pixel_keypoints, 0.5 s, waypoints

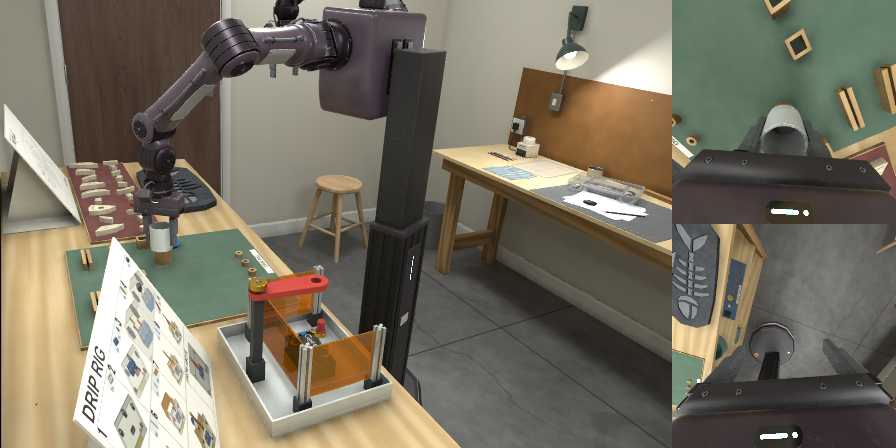R -182 -533 1896, -8 92 39, 58 -28 77, 110. L -432 38 1329, -7 92 39, -99 -11 8, 51. Base. Camera 655, 8 -92 -39

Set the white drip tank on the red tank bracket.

R449221500436276500459272500 L322427485313495485339499485 B500500500
